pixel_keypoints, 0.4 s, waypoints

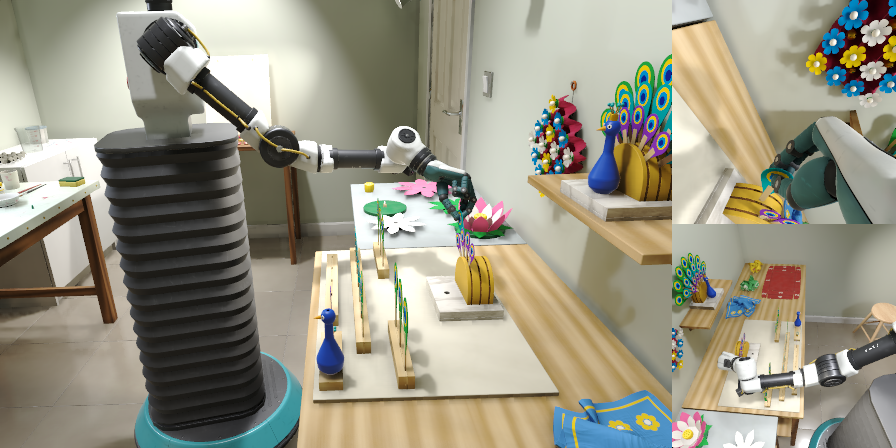R 294 -22 1148, 12 94 -30, 99 -14 -2, 0, tips 15 39 124, 23 49 125, 6 51 125, -10 43 55, -22 42 51. Base. Camera 1332, -4 -94 -35

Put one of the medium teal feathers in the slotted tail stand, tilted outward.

R614428486620500487628498486t502514495i498492497m500494496r500499500l501500500 B500500500
